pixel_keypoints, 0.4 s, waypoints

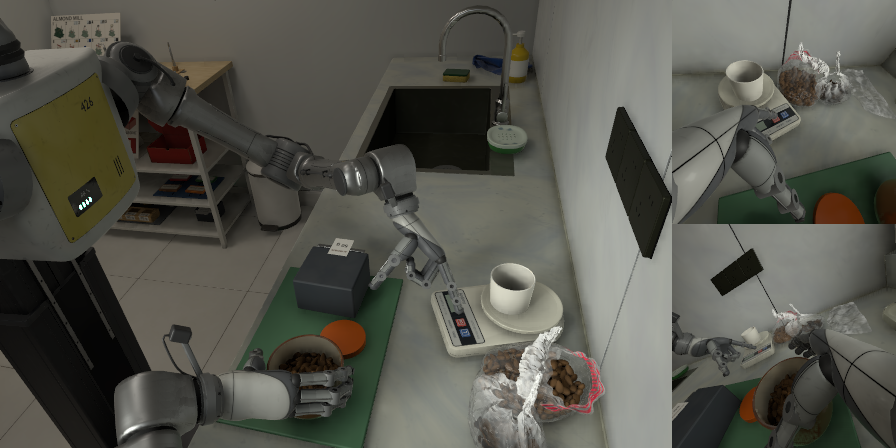R -52 210 750, 40 -10 91, 91 16 -38, 104, tips 7 -27 125, 25 129 124, 6 129 125, -11 130 121. L 127 129 874, -35 93 6, -94 -35 3, 85, tips 9 10 133, 28 -143 117, 5 -40 74, -10 -38 68. Base. Camera 686, -10 -82 -57

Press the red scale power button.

R428761527436697523504730522t500499499i500501500m500500500 L595528509545607508597635508t500500500i500501500m500500501r500500500 B500499500
